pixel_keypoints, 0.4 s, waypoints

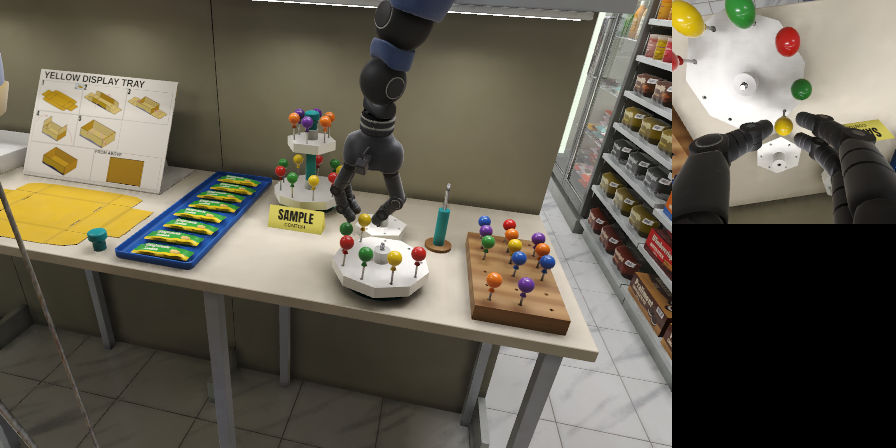R 58 -23 877, -7 80 60, -91 -29 29, 28, tips 0 -26 176, 15 24 178, -15 25 178. Base. Camera 464, 5 -88 -46

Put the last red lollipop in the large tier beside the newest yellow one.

R553373476557463477532452479t500501500i500500500m500500500 B500500500
